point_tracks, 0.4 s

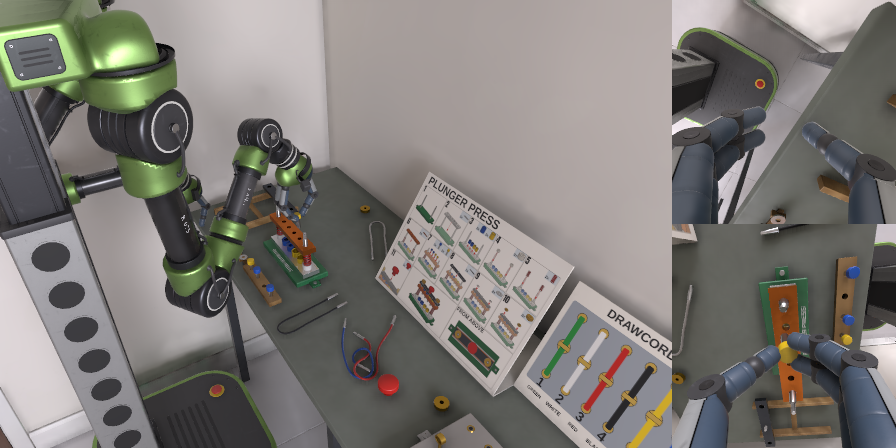R -92 -28 1322, 4 82 57, -87 31 -39, 7, tips 0 -12 144, 12 12 146, -12 13 146. L -402 6 1552, 3 82 57, 59 -48 65, 33, tips 0 26 146, 12 -25 146, -12 -25 146. Base. Camera 1679, -4 -82 -57
0: (292.8, 167.9, 1.254)
1: (301.9, 209.8, 1.327)
2: (292.1, 213.1, 1.317)
3: (0.000, -0.012, 0.144)
4: (0.012, 0.012, 0.146)
5: (-0.012, 0.013, 0.146)
10: (185.6, 189.0, 1.483)
11: (200.6, 220.7, 1.569)
12: (186.4, 229.7, 1.534)
13: (0.000, 0.026, 0.146)
14: (0.012, -0.025, 0.146)
15: (-0.012, -0.025, 0.146)
base: (0.000, 0.000, 0.000)

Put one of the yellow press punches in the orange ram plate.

0: (296.4, 175.6, 1.268)
1: (301.5, 217.7, 1.339)
2: (294.2, 219.9, 1.330)
3: (0.000, 0.000, 0.139)
4: (0.012, 0.002, 0.142)
5: (-0.012, 0.002, 0.142)
10: (185.6, 188.9, 1.484)
11: (200.6, 220.7, 1.569)
12: (186.5, 229.6, 1.534)
